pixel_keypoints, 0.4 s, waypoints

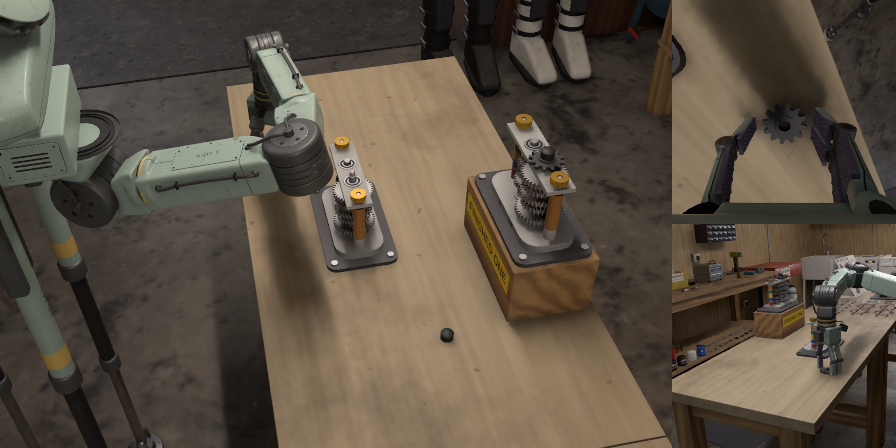R -124 -146 1697, 4 74 68, -94 -20 28, 70. Base. Camera 1054, -4 -74 -68

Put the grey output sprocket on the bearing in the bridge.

R435324500454399503427391498 B500500500
